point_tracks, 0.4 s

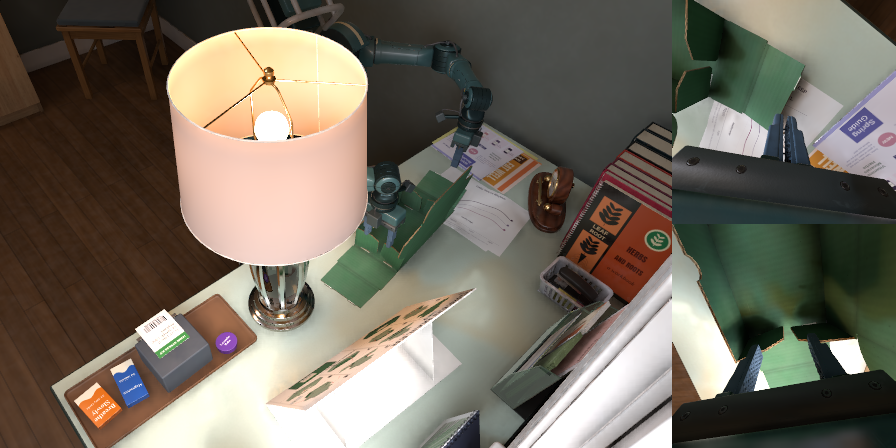R 112 31 1384, -3 67 75, 78 48 -40, 59. L 354 -183 1565, -14 74 65, 44 -55 71, 4. Base. Camera 1136, 5 -66 -75
0: (382.2, 203.2, 1.294)
1: (365.7, 227.7, 1.399)
2: (390.3, 242.4, 1.368)
10: (467.0, 126.1, 1.487)
11: (455.8, 159.1, 1.574)
12: (453.6, 162.9, 1.557)
base: (0.000, 0.000, 0.000)

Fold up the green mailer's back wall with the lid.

0: (381.8, 208.9, 1.307)
1: (364.5, 232.1, 1.412)
2: (389.3, 247.5, 1.381)
10: (469.8, 135.7, 1.523)
11: (458.5, 168.2, 1.608)
12: (455.5, 170.7, 1.594)
